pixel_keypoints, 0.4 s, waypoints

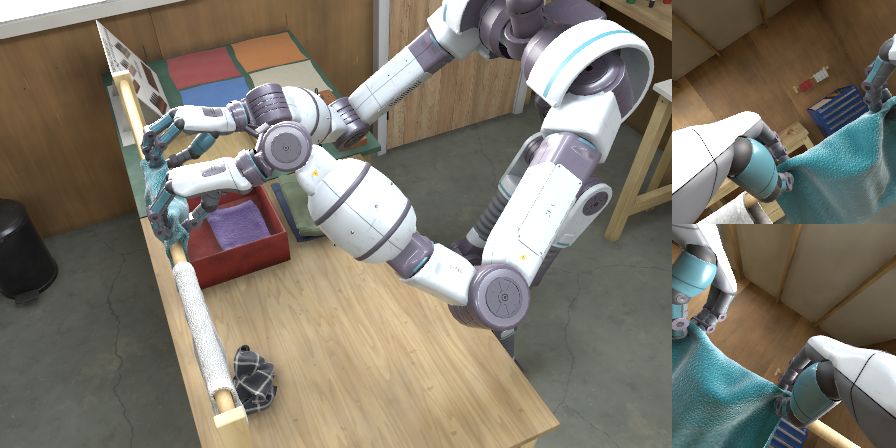R -354 -126 1202, -72 67 18, -54 -38 -75, 6, tips 22 45 152, 29 70 154, 6 73 153. L -281 4 1063, -44 74 52, 84 13 53, 11, tips 22 -46 152, 29 -76 154, 6 -77 154. Base. Camera 1221, -4 -71 -71

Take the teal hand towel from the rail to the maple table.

R365341499329407497321401502t500506499i500496499m500498500 L364421499348501497338499502t500496499i501503500m500501500 B500500499
